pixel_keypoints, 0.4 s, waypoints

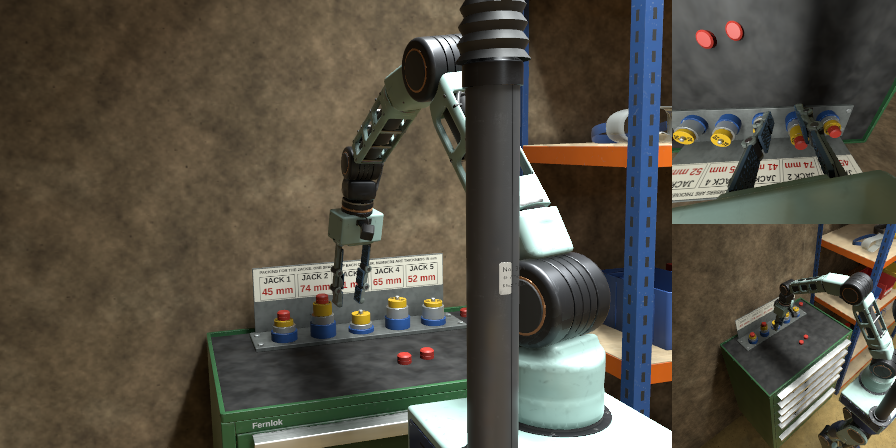R 27 146 1316, -8 95 31, -87 9 -48, 40. Base. Camera 440, -3 -99 -13

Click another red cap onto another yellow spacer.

R572580430580661431554667434 B500500500
